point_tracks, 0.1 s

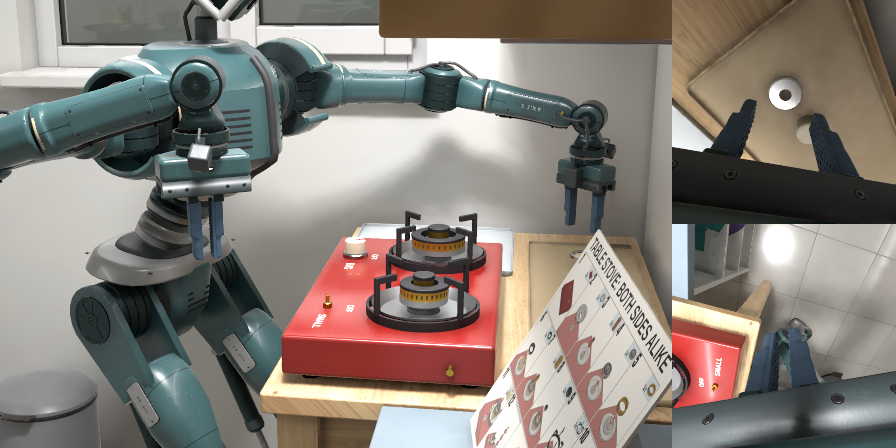R -163 30 1295, 2 97 26, -95 10 -31, 12. L 485 -3 2020, 0 96 26, 56 22 -80, 55. Base. Camera 602, -1 -97 -26
0: (201.1, 153.5, 1.265)
1: (218.2, 245.9, 1.300)
2: (193.3, 248.5, 1.290)
10: (585.8, 161.8, 1.989)
11: (596.2, 225.9, 1.990)
12: (567.7, 217.5, 2.050)
base: (0.000, 0.000, 0.000)

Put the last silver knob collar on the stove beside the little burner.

10: (586.0, 162.2, 1.989)
11: (596.6, 226.2, 1.990)
12: (568.2, 217.9, 2.050)
